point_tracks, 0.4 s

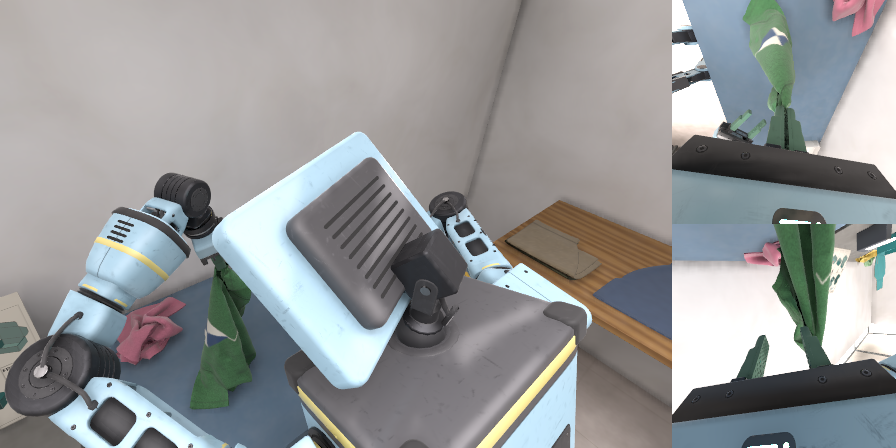R -121 181 884, -98 2 19, -15 56 -81, 45. L -259 85 770, 6 66 75, -46 -65 60, 2. Base. Camera 911, 2 -82 -57
0: (333.9, 294.6, 0.860)
1: (291.0, 284.8, 0.910)
2: (284.4, 303.4, 0.857)
10: (199.6, 226.3, 0.680)
11: (217.2, 257.8, 0.777)
12: (219.8, 264.9, 0.764)
base: (0.000, 0.000, 0.000)

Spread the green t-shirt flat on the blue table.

0: (330.9, 298.2, 0.855)
1: (288.6, 286.9, 0.906)
2: (281.3, 305.0, 0.856)
10: (199.6, 226.3, 0.680)
11: (217.2, 258.1, 0.776)
12: (219.6, 264.6, 0.764)
